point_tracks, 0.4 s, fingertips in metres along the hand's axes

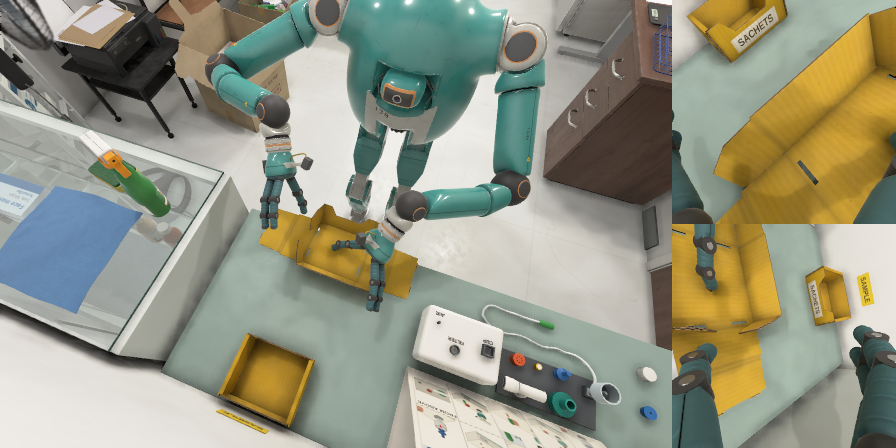R -114 -21 750, 10 97 22, -40 24 -88, 126, tips 0 -76 144, 12 75 146, -12 75 146. L 33 136 785, -59 75 30, -43 -61 67, 126, tips 0 102 125, 12 -101 130, -12 -101 130. Base. Camera 1651, 1 -44 -90
0: (279.8, 163.0, 0.724)
1: (302.0, 208.1, 0.815)
2: (268.6, 221.6, 0.686)
3 thumb: (0.000, -0.076, 0.144)
4 index: (0.012, 0.075, 0.146)
5 middle: (-0.012, 0.075, 0.146)
10: (378.8, 242.3, 0.749)
11: (335.5, 257.7, 0.834)
12: (362.9, 300.4, 0.737)
13 thumb: (0.000, 0.102, 0.125)
14 index: (0.012, -0.101, 0.130)
15 middle: (-0.012, -0.101, 0.130)
base: (0.000, 0.000, 0.000)

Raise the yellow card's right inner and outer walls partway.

0: (270.9, 151.0, 0.772)
1: (290.7, 193.7, 0.860)
2: (274.6, 204.0, 0.742)
3 thumb: (0.000, -0.065, 0.146)
4 index: (0.012, 0.054, 0.147)
5 middle: (-0.012, 0.054, 0.147)
10: (377.1, 243.3, 0.761)
11: (336.0, 261.0, 0.846)
12: (363.0, 301.2, 0.743)
13 thumb: (0.000, 0.099, 0.127)
14 index: (0.012, -0.102, 0.128)
15 middle: (-0.012, -0.102, 0.128)
